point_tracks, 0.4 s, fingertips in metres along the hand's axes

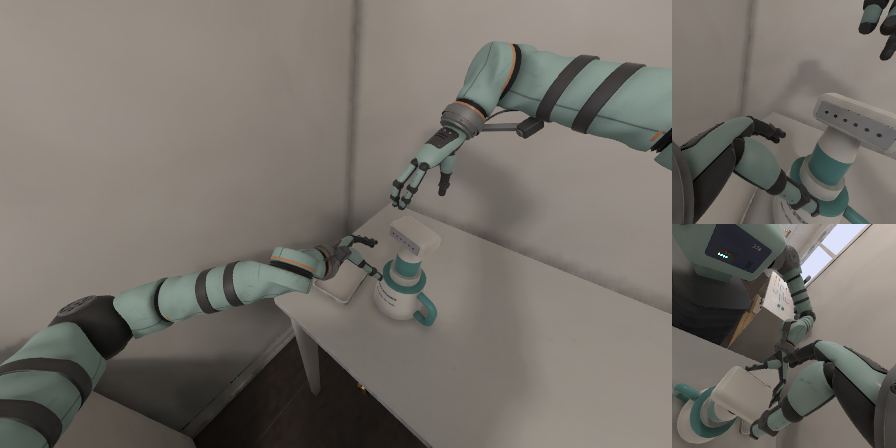R 155 -49 400, 0 78 62, -91 26 -32, 81, tips 12 -8 104, 18 87 105, 4 90 106. L 85 76 492, 87 39 32, 1 62 -78, 81, tips 13 9 104, 20 -87 105, 6 -89 105. Base. Head 0 26. Camera 522, 0 -78 -62
0: (441.2, 124.9, 0.325)
1: (443.0, 190.0, 0.416)
2: (398.3, 202.2, 0.384)
3 thumb: (0.012, -0.008, 0.104)
4 index: (0.018, 0.087, 0.105)
5 middle: (0.004, 0.090, 0.106)
10: (325.8, 237.3, 0.454)
11: (377.3, 275.9, 0.453)
12: (370.8, 241.6, 0.531)
13 thumb: (0.013, 0.009, 0.104)
14 index: (0.020, -0.087, 0.105)
15 middle: (0.006, -0.089, 0.105)
base: (0.000, 0.000, 0.000)
head: (-0.001, 0.451)

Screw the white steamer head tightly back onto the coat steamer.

0: (443.0, 118.5, 0.320)
1: (444.4, 185.8, 0.411)
2: (399.3, 197.8, 0.379)
3 thumb: (0.012, -0.007, 0.104)
4 index: (0.018, 0.086, 0.105)
5 middle: (0.003, 0.087, 0.105)
10: (309.4, 230.1, 0.444)
11: (362.0, 269.7, 0.442)
12: (357.8, 235.7, 0.521)
13 thumb: (0.013, 0.008, 0.104)
14 index: (0.020, -0.089, 0.105)
15 middle: (0.006, -0.087, 0.105)
